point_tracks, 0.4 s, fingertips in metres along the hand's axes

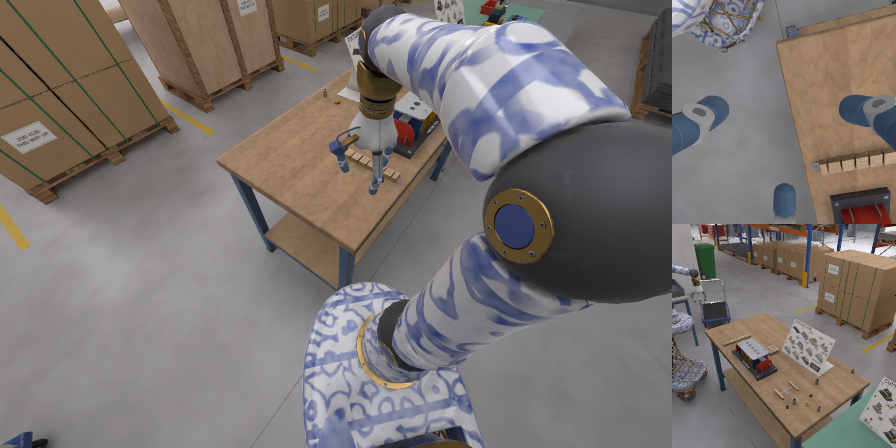R 70 -115 549, 0 55 84, -18 -82 54, 84, tips 0 -50 146, 43 25 147, -43 26 146. Base. Camera 714, 0 -55 -83
0: (373.0, 123.8, 0.449)
1: (372.3, 188.8, 0.521)
2: (360.9, 155.6, 0.577)
3 thumb: (0.000, -0.050, 0.146)
4 index: (0.043, 0.025, 0.147)
5 middle: (-0.043, 0.026, 0.146)
base: (0.000, 0.000, 0.000)

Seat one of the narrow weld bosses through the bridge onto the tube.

0: (372.6, 123.7, 0.449)
1: (372.0, 188.7, 0.522)
2: (360.6, 155.5, 0.578)
4 index: (0.043, 0.026, 0.147)
5 middle: (-0.044, 0.026, 0.146)
base: (0.012, 0.091, -0.255)
